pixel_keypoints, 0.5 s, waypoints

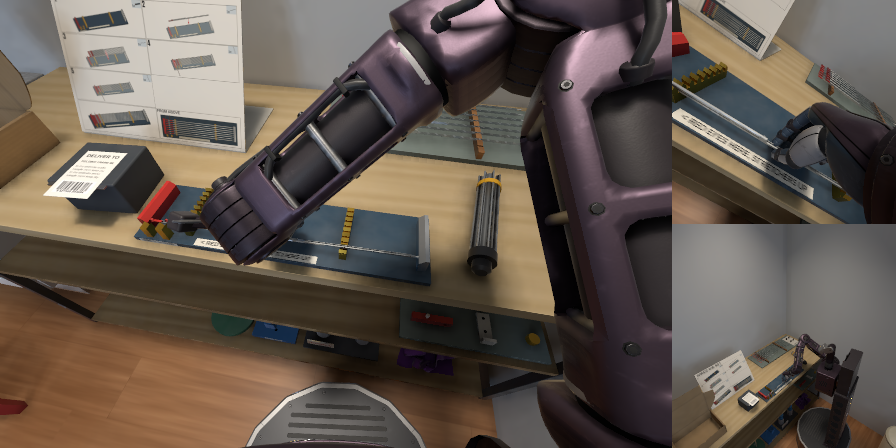R -102 18 444, -18 57 80, 19 -78 59, 1, tips 13 32 105, 20 46 106, 5 46 105, -8 34 52, -18 33 47. Base. Head 2 52. Camera 1147, 0 -62 -79

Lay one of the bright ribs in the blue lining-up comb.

R436439500433527493439503506t500494500i500507500m500506500r500500500l501500501 B500500500
